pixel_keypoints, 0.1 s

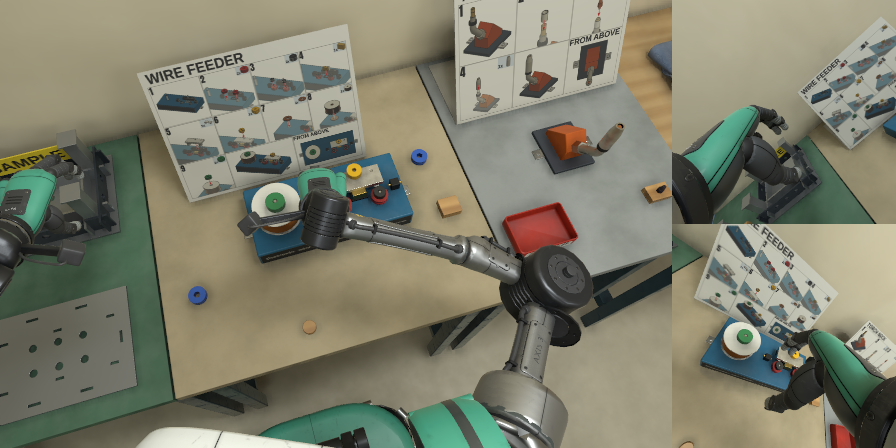R -37 -22 850, 3 39 92, -12 -91 39, 81, tips 14 -1 125, 24 94 125, 6 95 126, -10 40 64, -22 39 59. L -409 -38 760, 0 4 100, 7 100 -4, 64, tips 15 -7 125, 24 -86 126, 7 -87 126, -10 -40 66, -21 -39 60. Camera 986, -3 -41 -91

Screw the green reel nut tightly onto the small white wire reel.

R473430499482519498475443499t500500500i500500500m500500500r500500501l501500499 L189449501239505500237419501i500499500m500500500l500500500
